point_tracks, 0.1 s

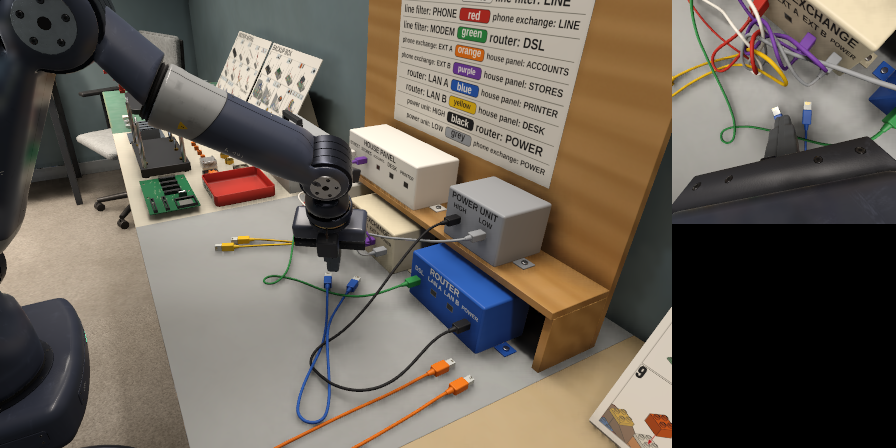R -5 67 792, 4 64 77, 99 6 -10, 0. Base. Camera 486, 1 -88 -48
0: (328.9, 216.9, 0.699)
1: (326.5, 261.8, 0.793)
2: (338.1, 262.7, 0.791)
base: (0.000, 0.000, 0.000)

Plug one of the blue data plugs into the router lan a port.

0: (326.6, 222.2, 0.704)
1: (322.4, 266.4, 0.797)
2: (334.1, 266.7, 0.796)
